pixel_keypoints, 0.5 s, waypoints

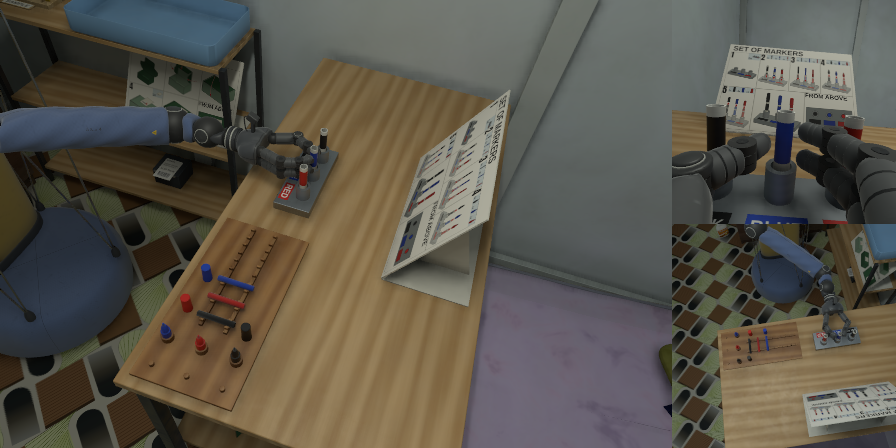R -66 -159 1191, 95 26 -16, -30 69 -66, 26, tips 0 -25 177, 15 23 178, -15 24 178. Base. Camera 886, 8 -65 -76

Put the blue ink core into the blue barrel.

R423355458474367458468382461t500502500i500497499m500496499 B500500500
